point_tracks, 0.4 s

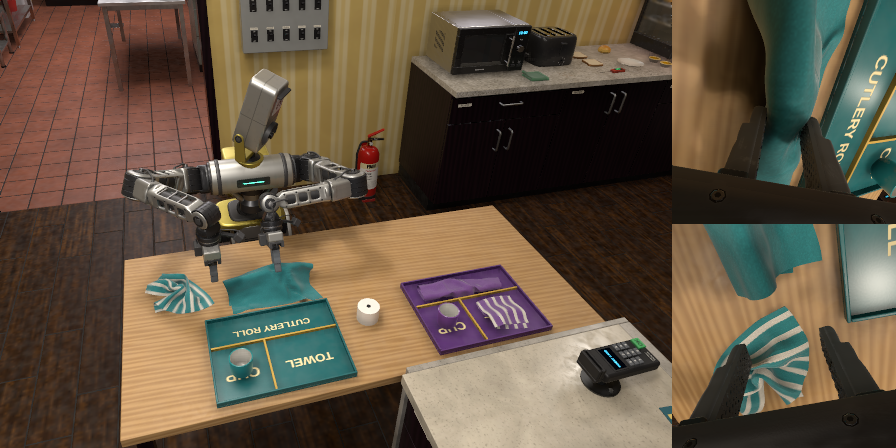R -364 137 1550, -6 77 64, 29 63 -72, 58. L -189 137 1675, 10 98 18, 28 15 -95, 29. Base. Camera 1178, 4 -81 -58
0: (208.4, 238.9, 1.474)
1: (210.5, 260.4, 1.578)
2: (213.7, 278.4, 1.522)
10: (271.4, 229.2, 1.653)
11: (277.3, 267.6, 1.652)
12: (274.6, 264.2, 1.698)
base: (0.000, 0.000, 0.000)

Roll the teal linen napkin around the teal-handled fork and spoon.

0: (208.5, 238.9, 1.474)
1: (210.5, 260.3, 1.579)
2: (213.7, 278.4, 1.522)
10: (270.1, 226.0, 1.666)
11: (277.3, 263.0, 1.635)
12: (275.4, 263.6, 1.678)
